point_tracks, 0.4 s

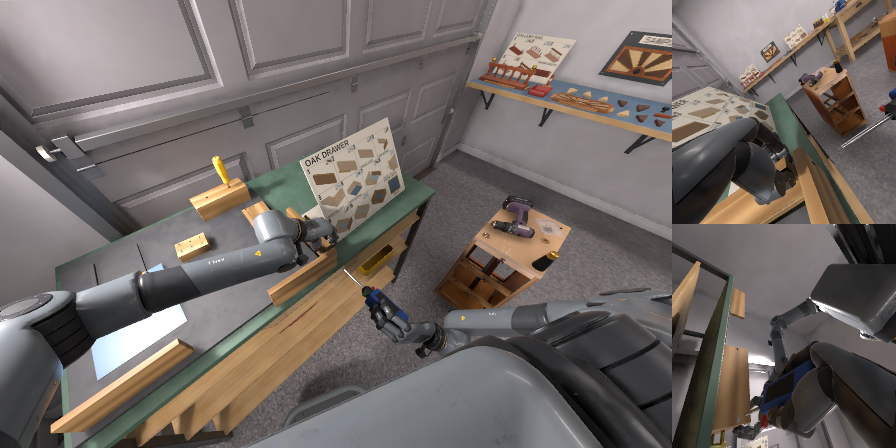R 118 222 596, -65 -62 44, -59 4 -81, 36, tips 17 20 123, 26 71 125, 6 75 125, -14 68 122. L -29 69 683, 13 58 80, -72 61 -32, 12, tips 18 -35 122, 25 -62 125, 6 -63 124, -14 -65 121. Base. Camera 634, 0 -66 -75
0: (415.8, 345.3, 0.543)
1: (383.8, 302.9, 0.618)
2: (374.8, 310.1, 0.573)
3: (0.017, 0.020, 0.123)
4: (0.026, 0.071, 0.125)
5: (0.006, 0.075, 0.125)
6: (-0.014, 0.068, 0.122)
10: (317.6, 222.6, 0.586)
11: (321.5, 248.9, 0.678)
12: (329.1, 242.2, 0.688)
13: (0.018, -0.035, 0.122)
14: (0.025, -0.062, 0.125)
15: (0.006, -0.063, 0.124)
16: (-0.014, -0.065, 0.121)
base: (0.000, 0.000, 0.000)

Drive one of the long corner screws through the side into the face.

0: (415.9, 345.4, 0.542)
1: (382.7, 303.8, 0.612)
2: (376.0, 309.2, 0.578)
3: (0.022, 0.064, 0.106)
4: (0.024, 0.043, 0.115)
5: (0.005, 0.057, 0.118)
6: (-0.016, 0.068, 0.121)
10: (318.1, 223.0, 0.584)
11: (323.3, 248.1, 0.677)
12: (328.2, 243.9, 0.683)
13: (0.027, -0.077, 0.095)
14: (0.023, -0.036, 0.112)
15: (0.006, -0.050, 0.118)
16: (-0.014, -0.060, 0.119)
